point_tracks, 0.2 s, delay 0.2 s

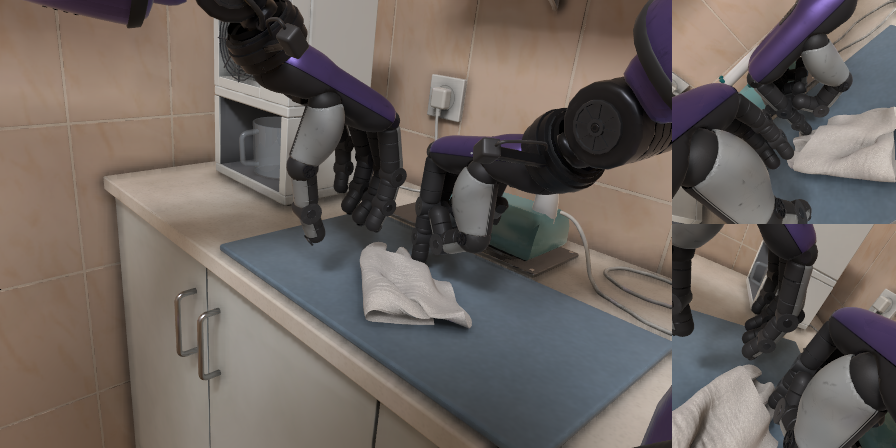R 127 39 799, -30 78 55, -24 -62 75, 0, tips 37 77 141, 30 84 218, 11 76 130, -17 70 116, -39 68 105. L 11 -6 756, -4 92 39, -80 20 -56, 66, tips 26 -36 217, 37 -128 220, 7 -128 219, -22 -129 213, -48 -132 191. Camera 1204, 7 -93 -37
0: (459.4, 181.2, 0.733)
1: (426.6, 254.8, 0.791)
2: (421.6, 245.7, 0.806)
3: (0.037, 0.077, 0.141)
4: (0.030, 0.084, 0.218)
5: (0.011, 0.076, 0.130)
6: (-0.017, 0.070, 0.116)
7: (-0.039, 0.068, 0.105)
10: (347.3, 131.1, 0.710)
11: (316.8, 224.7, 0.732)
12: (367.3, 212.2, 0.780)
13: (0.026, -0.036, 0.217)
14: (0.037, -0.128, 0.220)
15: (0.007, -0.128, 0.219)
16: (-0.022, -0.129, 0.213)
17: (-0.048, -0.132, 0.191)

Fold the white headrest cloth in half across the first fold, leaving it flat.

0: (458.6, 185.7, 0.735)
1: (426.0, 258.8, 0.793)
2: (421.0, 249.6, 0.808)
3: (0.037, 0.077, 0.140)
7: (-0.039, 0.067, 0.104)
10: (347.3, 131.1, 0.710)
11: (316.9, 224.7, 0.732)
12: (367.3, 212.2, 0.781)
15: (0.007, -0.127, 0.219)
